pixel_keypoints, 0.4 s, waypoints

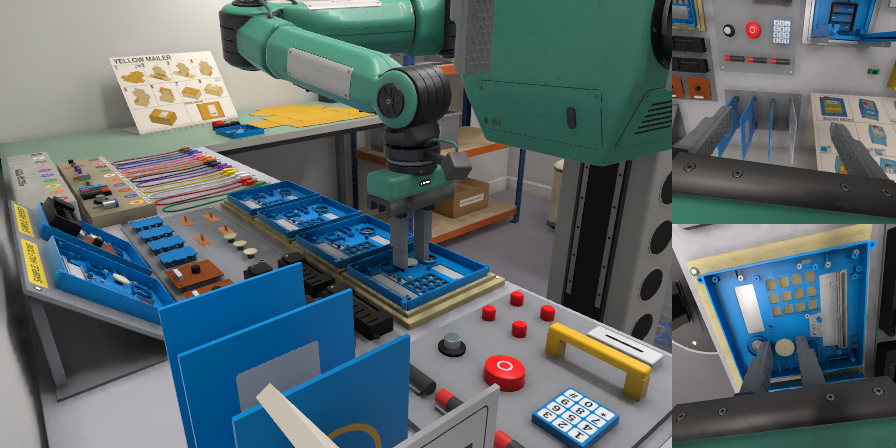R 101 41 658, 5 93 37, -82 25 -51, 27. L 108 -81 232, 5 93 37, 47 31 -83, 110. Camera 307, -5 -93 -37

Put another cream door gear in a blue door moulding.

R553385498567509498540523497 L762048501866249500630242500
